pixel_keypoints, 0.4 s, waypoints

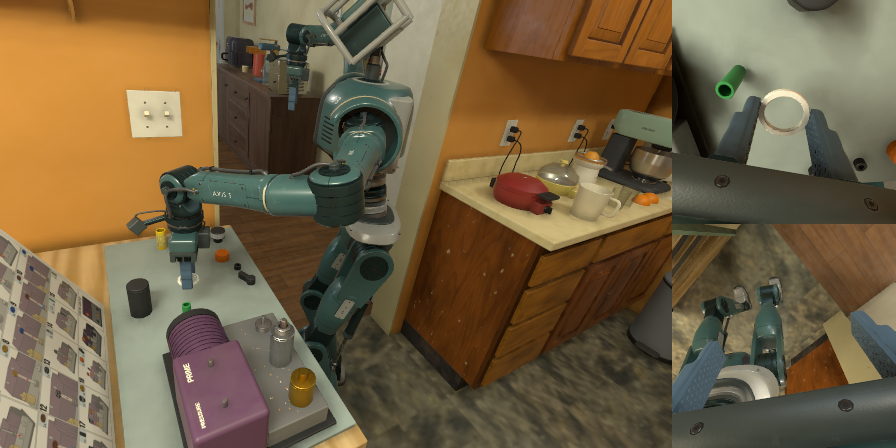R -146 -412 1266, -13 87 47, -2 -48 88, 110. L -310 109 781, -13 87 47, -23 -49 84, 41. Base. Camera 604, 13 -87 -47

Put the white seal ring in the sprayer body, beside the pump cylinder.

R459262500 L384506436384572439387597445
